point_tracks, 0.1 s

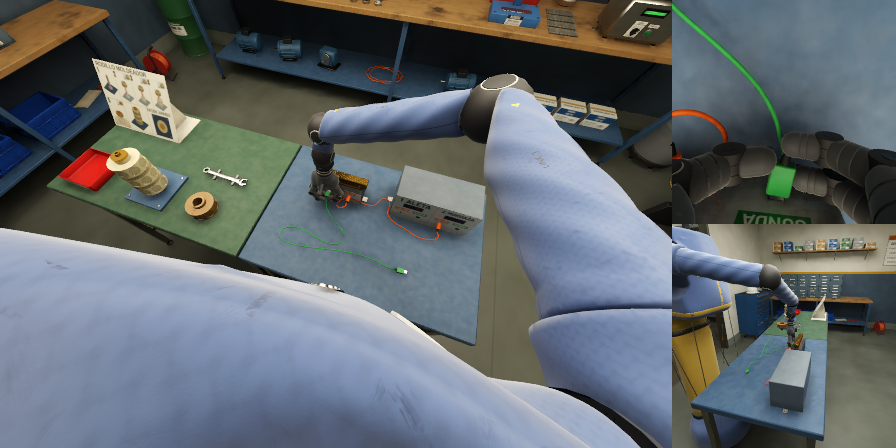R -42 -114 985, 0 46 89, -96 -25 13, 7, tips 0 -18 158, 15 7 159, -15 16 160. Base. Camera 865, 0 -45 -89
0: (324.1, 179.9, 0.878)
1: (328.3, 197.8, 0.983)
2: (322.4, 196.4, 0.987)
3: (0.000, -0.018, 0.158)
4: (0.015, 0.007, 0.159)
5: (-0.015, 0.016, 0.160)
base: (0.000, 0.000, 0.000)

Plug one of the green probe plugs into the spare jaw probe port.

0: (324.7, 178.6, 0.881)
1: (328.1, 196.4, 0.986)
2: (323.8, 195.3, 0.989)
3: (0.000, -0.001, 0.148)
4: (0.015, -0.005, 0.152)
5: (-0.015, 0.000, 0.152)
